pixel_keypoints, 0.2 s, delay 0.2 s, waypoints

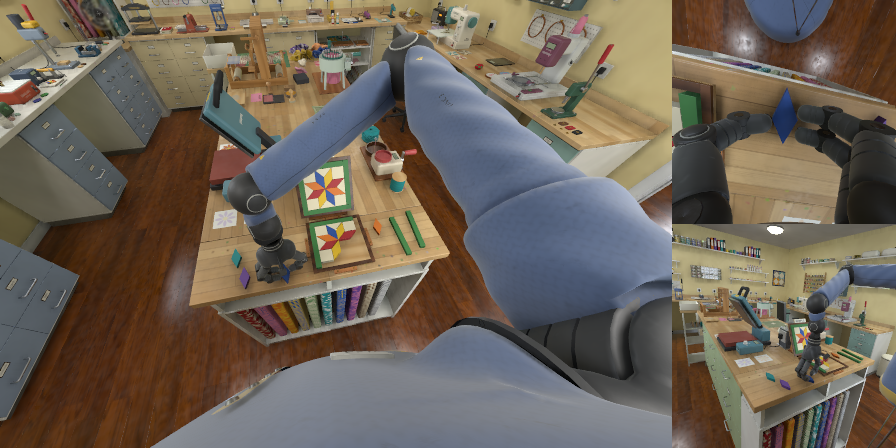R -172 161 751, 0 60 80, -93 29 -22, 29, tips 0 -26 159, 15 25 161, -15 25 160. Base. Head -12 52. Camera 714, 0 -60 -80

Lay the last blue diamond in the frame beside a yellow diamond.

R441545507456566507440574504t500500500i500500500m500500500 B500500500
